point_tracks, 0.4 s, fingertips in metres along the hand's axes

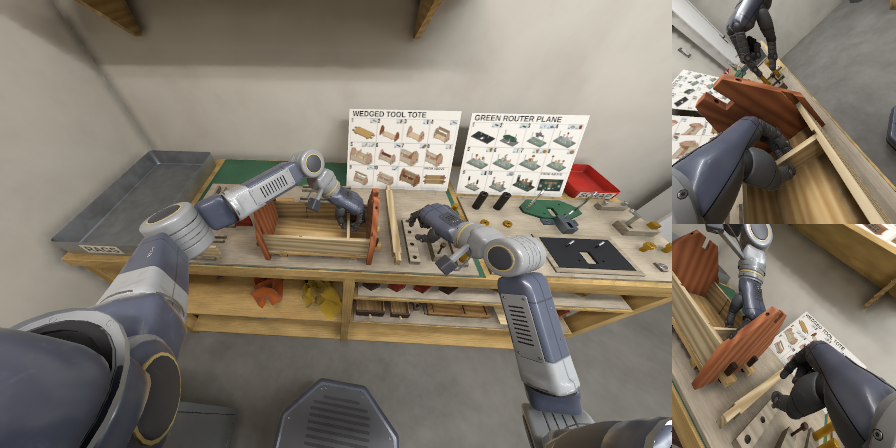R 213 16 601, -16 29 94, -39 -90 20, 11, tips 15 29 124, 15 66 125, 7 43 74, -10 40 66, -21 39 59. L 39 6 689, -1 65 76, -100 -5 3, 12, tips 15 -33 125, 24 -60 126, 6 -60 125, -10 -43 56, -22 -42 51. Base. Head 9 49. Camera 621, 0 -66 -75
0: (442.1, 214.6, 0.488)
1: (417.4, 234.3, 0.598)
2: (412.0, 223.8, 0.605)
3 thumb: (0.015, 0.029, 0.124)
4 index: (0.015, 0.066, 0.125)
5 middle: (0.007, 0.043, 0.074)
6 ring: (-0.010, 0.040, 0.066)
7 little: (-0.021, 0.039, 0.059)
10: (350.1, 196.0, 0.597)
11: (342.3, 224.6, 0.689)
12: (352.8, 225.1, 0.689)
13 thumb: (0.015, -0.033, 0.125)
14 index: (0.024, -0.060, 0.126)
15 middle: (0.006, -0.060, 0.125)
16 ring: (-0.010, -0.043, 0.056)
17 little: (-0.022, -0.042, 0.051)
base: (0.000, 0.000, 0.000)
head: (0.151, 0.850)

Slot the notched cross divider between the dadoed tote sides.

0: (442.0, 214.6, 0.488)
1: (417.4, 234.3, 0.598)
2: (411.9, 223.8, 0.604)
3 thumb: (0.015, 0.028, 0.124)
4 index: (0.014, 0.066, 0.125)
10: (350.1, 195.9, 0.597)
11: (340.7, 224.5, 0.689)
12: (354.4, 225.2, 0.688)
13 thumb: (0.015, -0.028, 0.125)
14 index: (0.024, -0.065, 0.125)
15 middle: (0.006, -0.065, 0.125)
16 ring: (-0.010, -0.040, 0.063)
17 little: (-0.021, -0.040, 0.057)
